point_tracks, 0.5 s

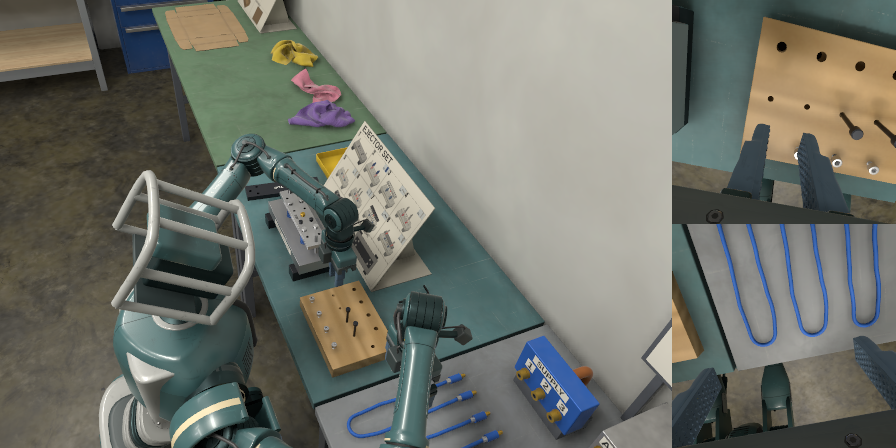R 131 294 1004, -5 73 68, 40 64 -66, 110. L 1 131 1338, -5 73 68, 38 65 -66, 25. Base. Camera 1140, 5 -73 -68
0: (414.5, 343.5, 0.921)
1: (388.9, 352.5, 1.046)
2: (422.4, 410.8, 0.961)
10: (338.1, 241.8, 1.256)
11: (338.7, 282.3, 1.323)
12: (331.9, 269.4, 1.352)
base: (0.000, 0.000, 0.000)

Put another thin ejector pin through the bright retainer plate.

0: (414.5, 343.6, 0.921)
1: (388.9, 352.5, 1.046)
2: (422.4, 410.8, 0.961)
10: (351.4, 266.9, 1.220)
11: (351.8, 307.4, 1.286)
12: (344.4, 293.6, 1.316)
